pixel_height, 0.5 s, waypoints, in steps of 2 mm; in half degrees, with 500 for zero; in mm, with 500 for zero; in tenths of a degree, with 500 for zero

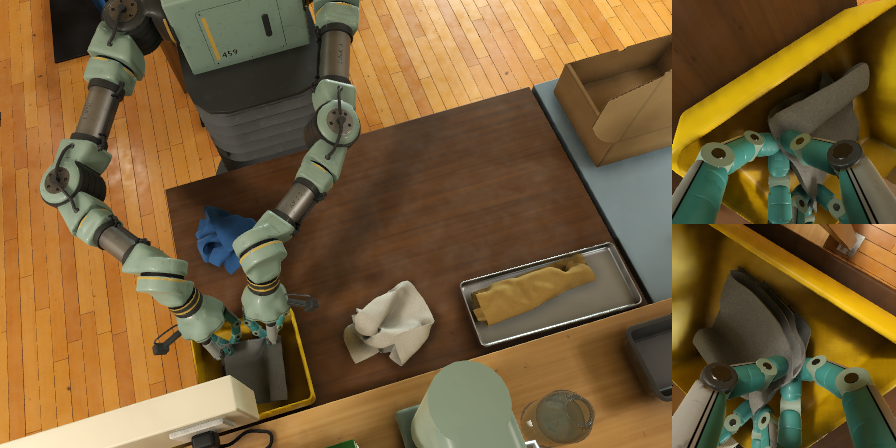R -296 1099 238, 29 90 -33, -17 39 90, 5, tips 0 -5 144, 5 12 146, -7 11 147. L -215 1101 260, -7 90 -44, 33 -39 -86, 2, tips 0 6 146, 5 -10 146, -7 -9 146. Base. Camera 1953, -7 91 42, 100 7 0

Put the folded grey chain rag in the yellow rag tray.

R229347420506499502495t500518487i497490497m504490497 L270336419506502502498t500485490i497509497m504507497 B500499500
